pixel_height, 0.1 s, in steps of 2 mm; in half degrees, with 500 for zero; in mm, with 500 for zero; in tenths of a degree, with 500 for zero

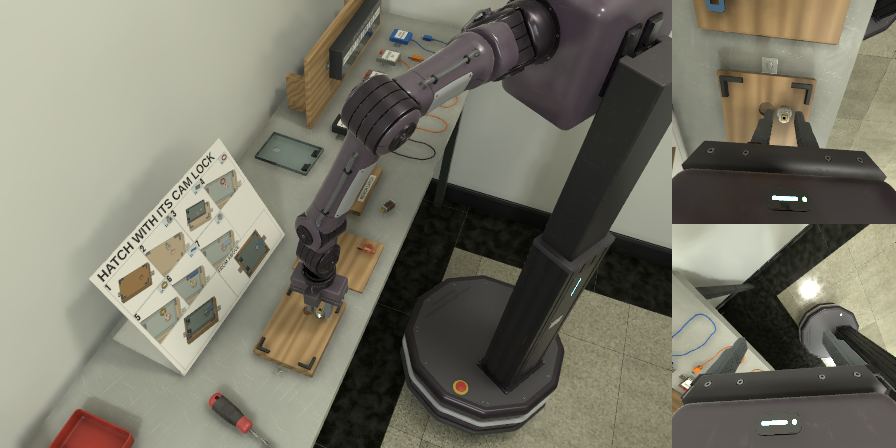R 601 988 1489, 0 100 0, 60 0 -80, 110. L -29 1118 674, 0 100 0, 93 0 -38, 30. Base. Camera 2025, 0 78 63, 100 -1 0

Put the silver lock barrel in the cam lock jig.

R542040519 L319309451500500500500 B500500500
